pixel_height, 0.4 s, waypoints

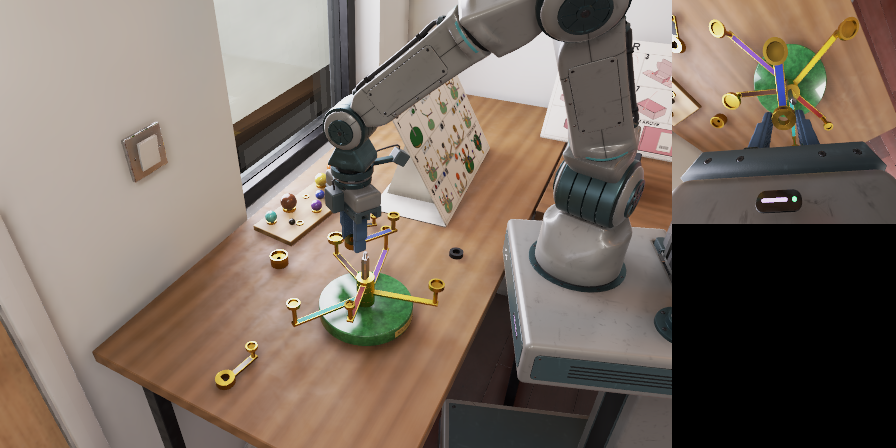R 12 585 774, 0 100 0, 46 0 -89, 33. Base. Camera 758, -2 58 81, 100 3 0

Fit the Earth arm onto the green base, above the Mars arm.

R357239171500500500467 B500500500
